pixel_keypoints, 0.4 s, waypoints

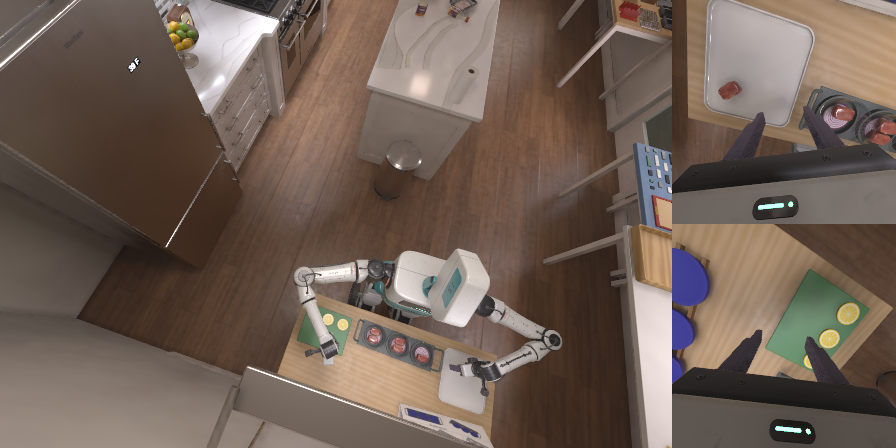R -48 594 1369, -8 38 92, -5 -93 38, 80. L 606 698 1400, -9 38 92, -99 6 -12, 72. Base. Camera 1704, 8 -38 -92

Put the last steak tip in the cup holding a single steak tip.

R490684500489700500489666500 L657723510636726506650713512
